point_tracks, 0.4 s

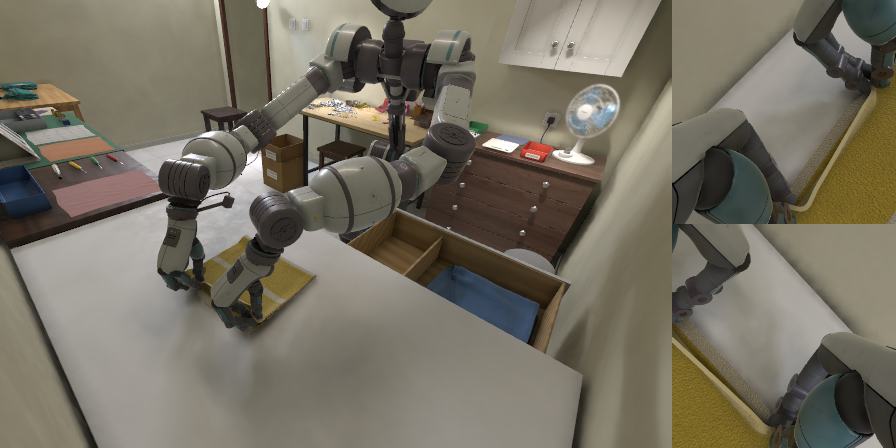R -345 141 741, 2 71 71, -32 68 -67, 0, tips 21 46 154, 30 63 155, 5 60 154. L -191 199 663, 12 77 63, 84 -42 35, 0, tips 17 -44 155, 26 -62 154, 6 -61 155. Base. Camera 736, 5 -83 -55
0: (175.7, 249.1, 0.656)
1: (197.2, 277.2, 0.748)
2: (192.1, 283.8, 0.735)
3: (0.021, 0.046, 0.154)
4: (0.030, 0.063, 0.155)
5: (0.005, 0.060, 0.154)
10: (229.8, 278.0, 0.587)
11: (252.6, 311.2, 0.666)
12: (244.1, 316.0, 0.659)
13: (0.017, -0.044, 0.155)
14: (0.026, -0.062, 0.154)
15: (0.006, -0.061, 0.155)
base: (0.000, 0.000, 0.000)

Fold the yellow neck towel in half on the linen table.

0: (174.1, 248.7, 0.656)
1: (195.4, 277.7, 0.746)
2: (190.2, 284.1, 0.733)
3: (0.023, 0.063, 0.148)
4: (0.029, 0.057, 0.152)
5: (0.006, 0.061, 0.152)
10: (229.8, 278.8, 0.586)
11: (252.0, 312.4, 0.665)
12: (243.4, 317.1, 0.658)
13: (0.023, -0.066, 0.147)
14: (0.029, -0.057, 0.152)
15: (0.006, -0.061, 0.152)
